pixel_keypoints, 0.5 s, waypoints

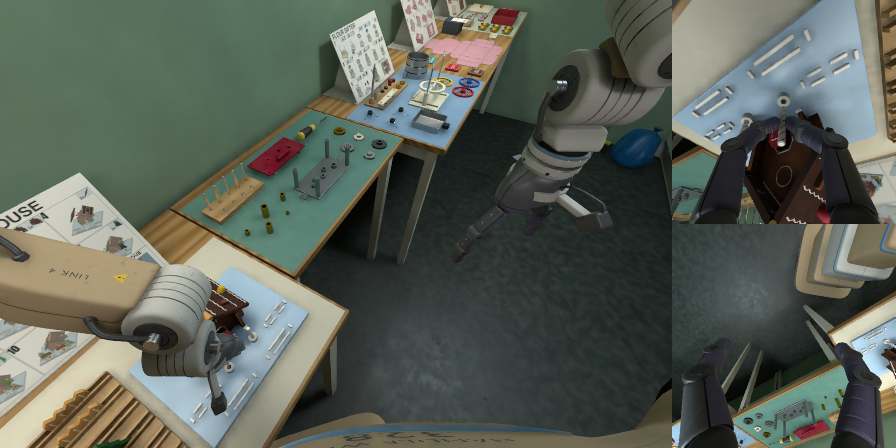R 246 27 455, 0 65 76, -93 28 -24, 123, tips 0 -70 146, 0 70 147. L -220 262 572, -12 46 88, -88 36 -32, 3, tips 0 9 147, 0 -11 147. Base. Camera 673, 0 -65 -76

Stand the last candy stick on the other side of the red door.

R697436500692506499620544501t500500500 L366701497382709503390702498t500493497i500511496 B500500500
